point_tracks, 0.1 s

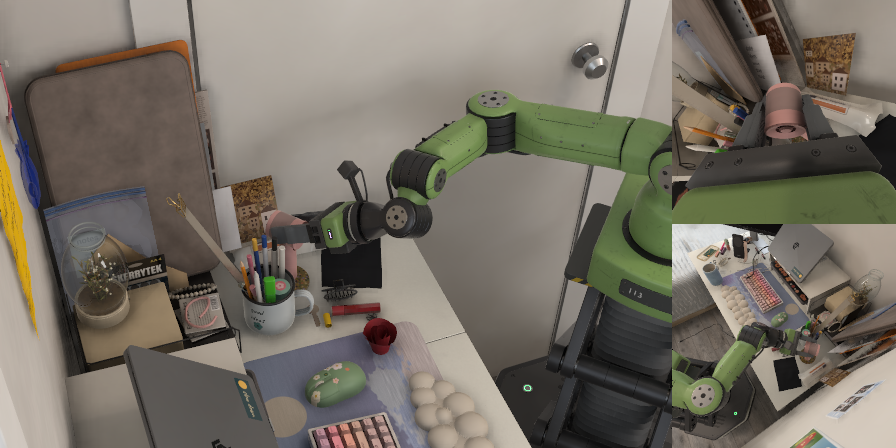R -80 8 1879, -86 8 50, 45 -34 83, 50. Camera 1467, 0 -70 -71
0: (349.3, 222.2, 1.819)
1: (276.9, 235.1, 1.850)
2: (297.1, 220.9, 1.907)

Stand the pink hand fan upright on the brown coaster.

0: (349.2, 222.3, 1.819)
1: (275.2, 236.3, 1.846)
2: (298.6, 219.8, 1.913)
